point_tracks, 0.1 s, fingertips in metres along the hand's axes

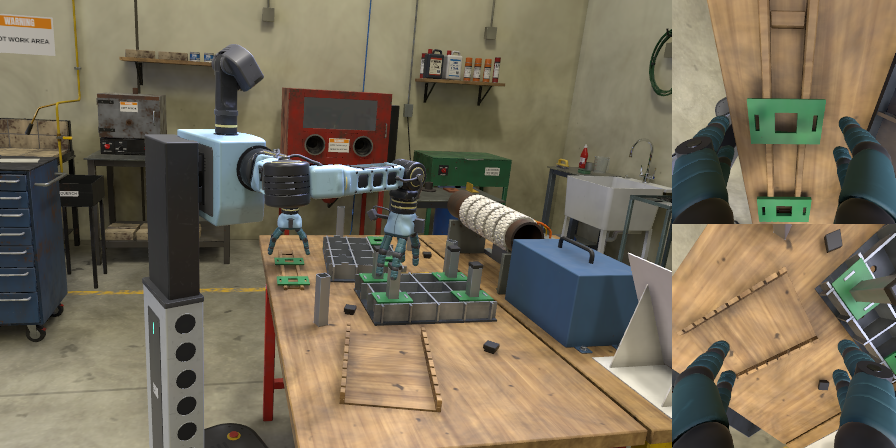R 149 100 1256, -6 97 25, 52 -19 84, 112, tips 19 -64 131, 19 64 131, -19 64 131, -19 -64 131. L -166 90 1838, -5 97 25, 99 1 16, 112, tips 19 65 131, 19 -65 131, -19 -65 131, -19 65 131. Base. Camera 619, 6 -97 -25
0: (401.8, 216.1, 1.225)
1: (385.3, 271.9, 1.201)
2: (408.2, 257.9, 1.311)
3 thumb: (0.019, -0.064, 0.131)
4 index: (0.019, 0.064, 0.131)
5 middle: (-0.019, 0.064, 0.131)
6 ring: (-0.019, -0.064, 0.131)
10: (288.9, 215.5, 1.808)
11: (306.5, 248.8, 1.849)
12: (269.0, 248.6, 1.827)
13 thumb: (0.019, 0.065, 0.131)
14 index: (0.019, -0.065, 0.131)
15 middle: (-0.019, -0.065, 0.131)
16 ring: (-0.019, 0.065, 0.131)
base: (0.000, 0.000, 0.000)

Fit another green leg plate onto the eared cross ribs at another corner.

0: (401.8, 216.2, 1.225)
1: (385.4, 272.0, 1.200)
2: (408.3, 258.0, 1.310)
3 thumb: (0.019, -0.065, 0.131)
4 index: (0.019, 0.065, 0.131)
10: (289.1, 216.5, 1.809)
11: (306.6, 249.7, 1.850)
12: (269.1, 249.6, 1.829)
13 thumb: (0.019, 0.065, 0.132)
14 index: (0.019, -0.065, 0.132)
15 middle: (-0.019, -0.065, 0.132)
16 ring: (-0.019, 0.065, 0.132)
